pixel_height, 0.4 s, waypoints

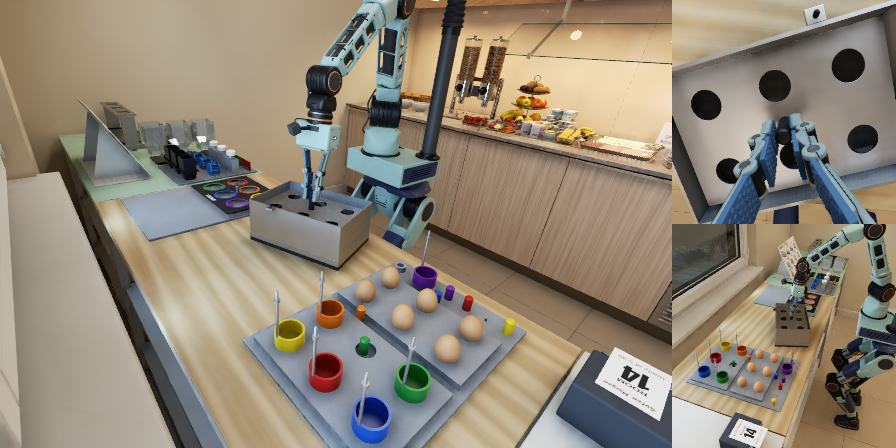R -42 343 860, -6 99 -10, -87 0 49, 15. Base. Camera 491, 3 45 89, 100 -7 0

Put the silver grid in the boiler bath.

R311205108500500500485 B500500500
